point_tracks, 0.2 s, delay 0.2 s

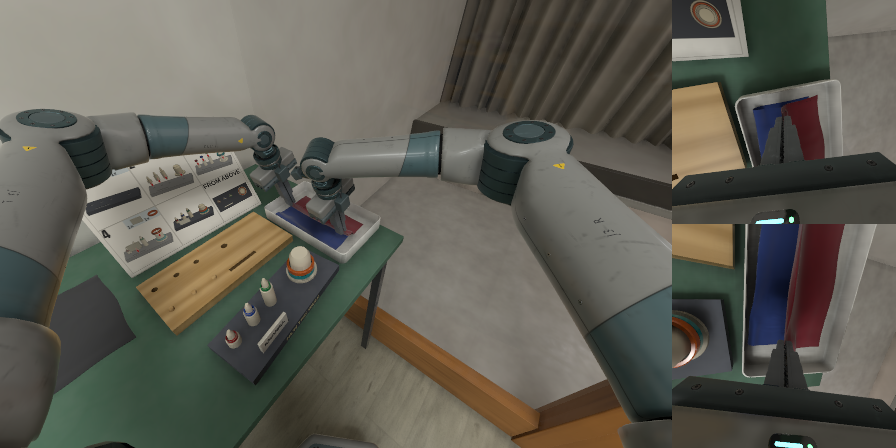R 13 13 729, 17 56 81, 61 -71 36, 2. L -150 -77 824, 17 55 82, 61 -71 35, 2. Base. Head 7 43. Camera 566, 0 -73 -68
0: (331.9, 201.4, 0.632)
1: (337.2, 230.3, 0.725)
2: (341.8, 224.7, 0.733)
10: (275.8, 173.2, 0.726)
11: (291.3, 197.1, 0.828)
12: (286.7, 201.7, 0.820)
base: (0.000, 0.000, 0.000)
head: (0.118, 0.749)

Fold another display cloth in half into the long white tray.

0: (328.0, 209.8, 0.633)
1: (333.2, 238.1, 0.726)
2: (338.1, 232.4, 0.734)
10: (272.2, 180.3, 0.727)
11: (287.9, 203.6, 0.829)
12: (283.1, 208.4, 0.820)
